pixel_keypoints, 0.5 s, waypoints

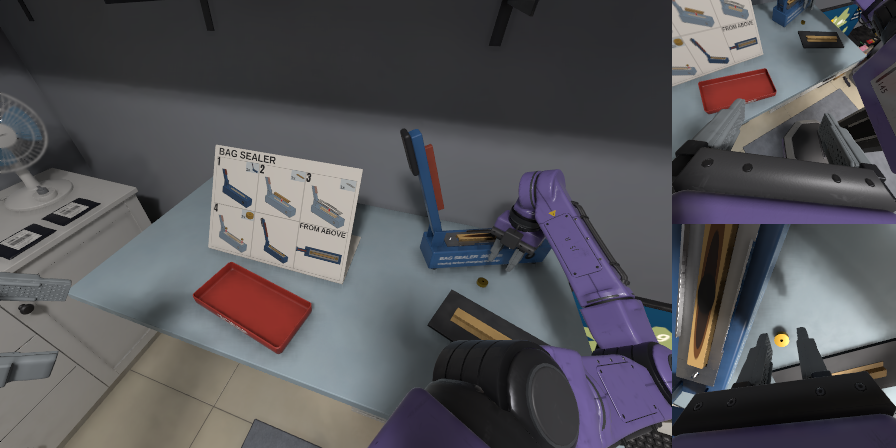R 414 90 708, 0 75 66, 65 50 -58, 33. L -315 109 311, 69 22 69, 50 54 -68, 94. Base. Camera 1452, 0 -76 -65

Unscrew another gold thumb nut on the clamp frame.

R720452536693498540701522522 L085650500202716500222593500
